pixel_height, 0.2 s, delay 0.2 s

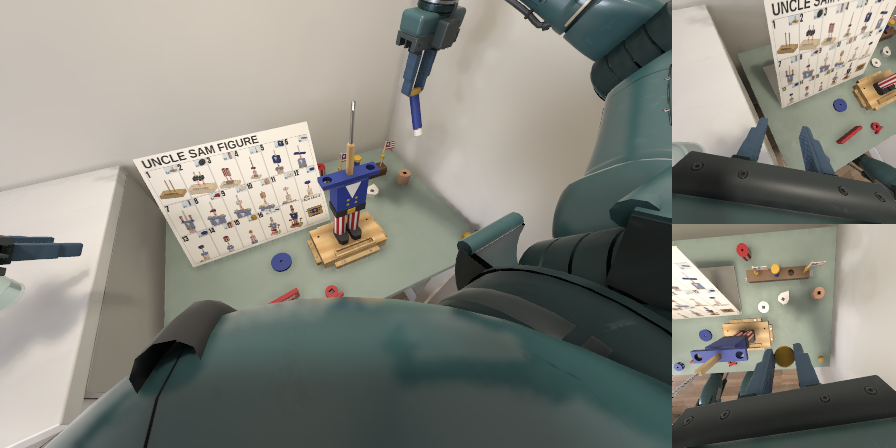R 164 190 522, -3 100 6, 83 -1 55, 27. L -431 291 186, 11 82 56, 98 0 -20, 45. Base. Head -29 52. Camera 574, 0 78 62, 100 0 0

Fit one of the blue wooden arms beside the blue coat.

R402089408505519504474 L054245283 B500500500
